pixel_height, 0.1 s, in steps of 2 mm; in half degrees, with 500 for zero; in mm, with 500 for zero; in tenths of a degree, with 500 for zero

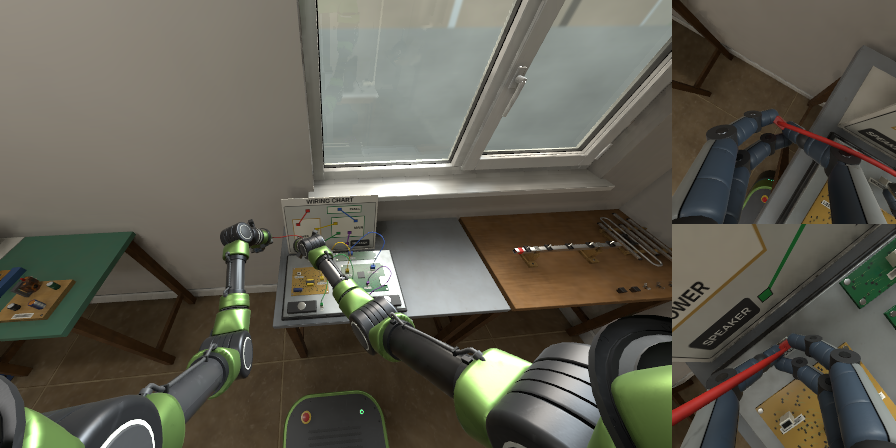R -109 845 570, 15 94 32, 87 3 -48, 0, tips 0 -9 144, 12 12 147, -12 -4 141. L -320 773 560, -28 91 31, 86 9 50, 0, tips 0 7 142, 12 -15 148, -12 4 141. Base. Camera 1668, 0 74 67, 100 0 0

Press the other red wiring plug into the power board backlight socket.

R311254410500500500500t500522489i500467480m500490493 L259246447t500476485i500529486m500511493 B500500500
